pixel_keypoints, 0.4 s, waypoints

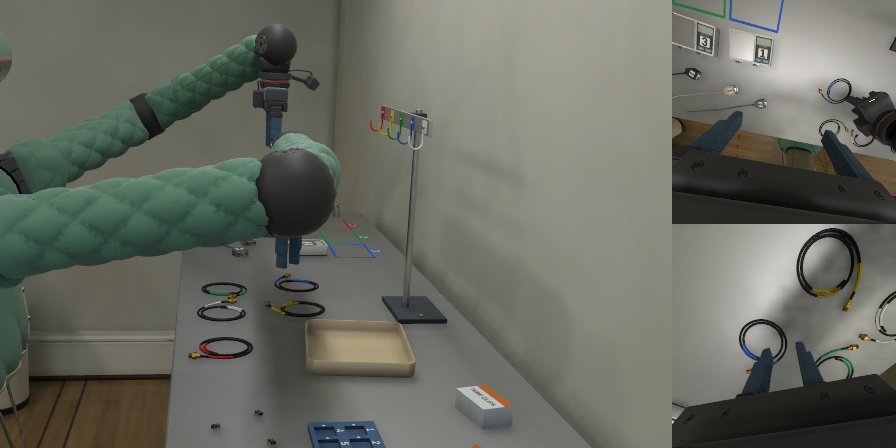R -94 70 1601, -5 98 20, -52 14 -84, 32. L -136 -172 1763, -5 98 20, 16 21 -97, 110. Camera 458, 5 -98 -20

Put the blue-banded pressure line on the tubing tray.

R453499505 L438295500439385500434375500
